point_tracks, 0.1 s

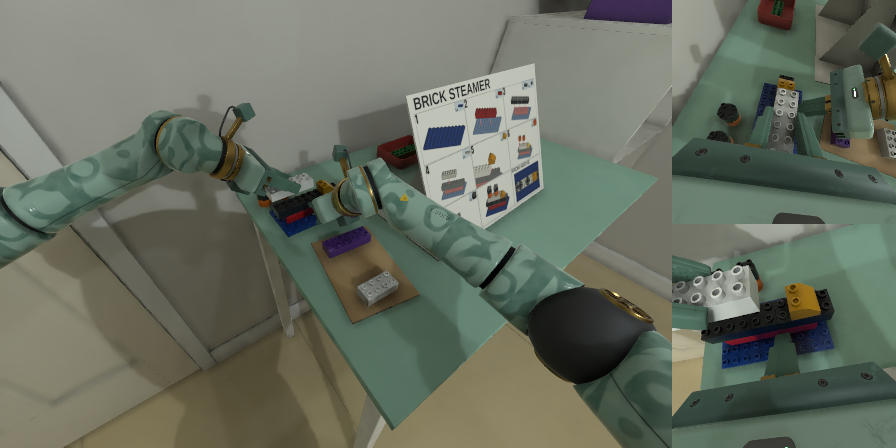R -30 -31 592, -41 11 91, 82 -39 42, 0. L -96 -84 538, 65 17 74, 57 55 -61, 31. Base. Camera 394, 0 -74 -67
0: (345.6, 198.5, 0.483)
1: (318.1, 210.7, 0.588)
2: (325.5, 207.4, 0.596)
10: (233.5, 162.1, 0.449)
11: (294.1, 187.7, 0.523)
12: (282.8, 176.5, 0.554)
base: (0.000, 0.000, 0.000)

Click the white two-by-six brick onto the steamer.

0: (345.7, 201.2, 0.490)
1: (318.9, 213.7, 0.595)
2: (326.3, 210.5, 0.603)
10: (243.9, 160.9, 0.460)
11: (298.0, 182.6, 0.544)
12: (293.5, 178.3, 0.556)
